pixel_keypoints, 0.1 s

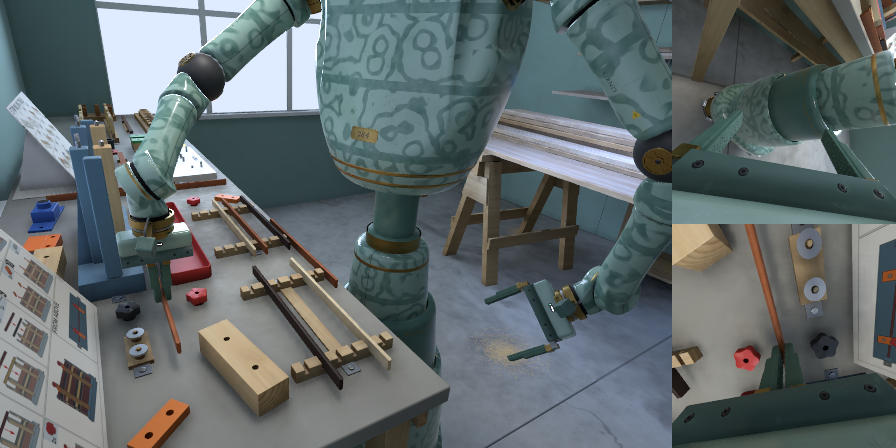R -308 123 735, -5 92 39, -87 16 -47, 5. L 345 215 856, -77 45 45, -21 -85 49, 110. Base. Camera 1258, 4 -92 -39

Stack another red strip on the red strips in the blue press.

R316480486331572486319576489 L723622500 B500500500
